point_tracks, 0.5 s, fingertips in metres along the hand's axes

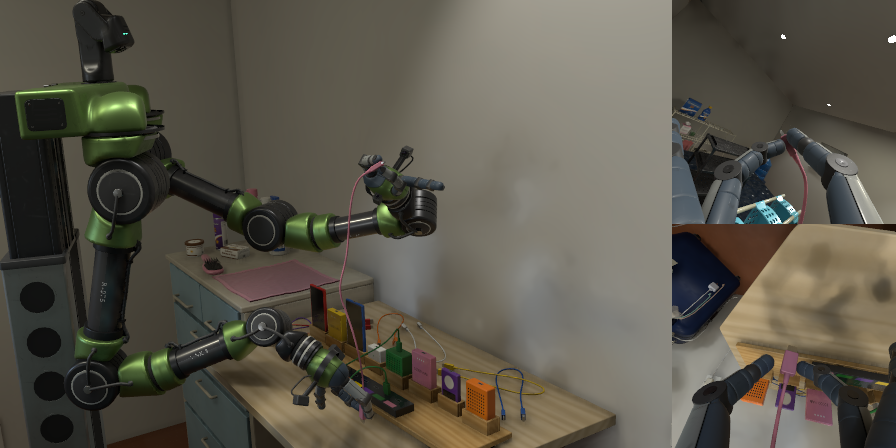R 46 352 1367, 57 75 34, -60 9 80, 64, tips 0 -19 145, 12 104 128, -12 20 147. L 83 -104 1268, -11 -23 -97, -87 -45 20, 48, tips 0 11 149, 12 -103 128, -12 -5 144. Base. Camera 748, -5 -97 -23
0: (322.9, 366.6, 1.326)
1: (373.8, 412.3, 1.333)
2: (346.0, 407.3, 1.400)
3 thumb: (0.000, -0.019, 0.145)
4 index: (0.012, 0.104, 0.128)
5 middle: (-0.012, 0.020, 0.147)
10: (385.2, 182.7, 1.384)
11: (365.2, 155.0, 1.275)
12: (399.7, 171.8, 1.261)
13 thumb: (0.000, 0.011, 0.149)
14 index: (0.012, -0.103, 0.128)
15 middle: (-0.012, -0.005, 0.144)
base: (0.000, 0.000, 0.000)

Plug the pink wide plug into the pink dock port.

0: (322.9, 366.6, 1.326)
1: (370.1, 411.7, 1.342)
2: (349.4, 407.9, 1.391)
3 thumb: (0.000, -0.007, 0.145)
5 middle: (-0.012, -0.013, 0.129)
10: (385.2, 182.7, 1.384)
11: (369.0, 156.9, 1.273)
12: (395.8, 169.9, 1.262)
13 thumb: (0.000, 0.003, 0.146)
14 index: (0.012, -0.104, 0.128)
15 middle: (-0.012, 0.013, 0.134)
